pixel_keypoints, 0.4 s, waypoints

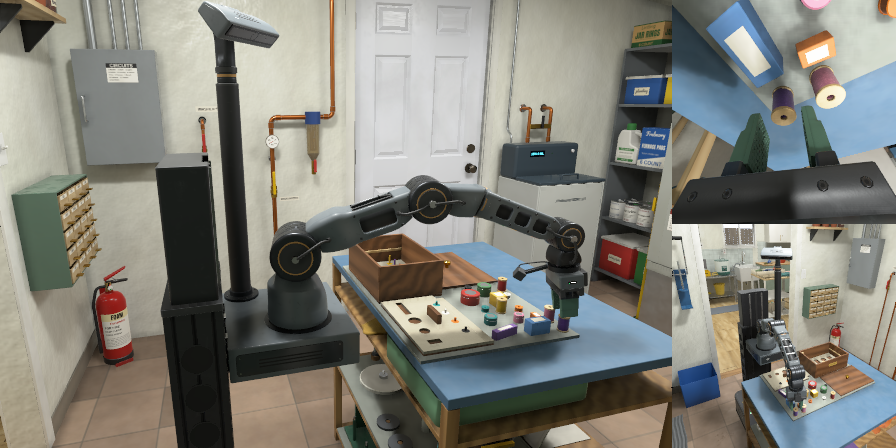R 557 204 1106, 15 96 25, 8 -26 96, 37. Base. Camera 561, -1 -96 -26

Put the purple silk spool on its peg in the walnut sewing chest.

R724567506730643506720628505 B500500500
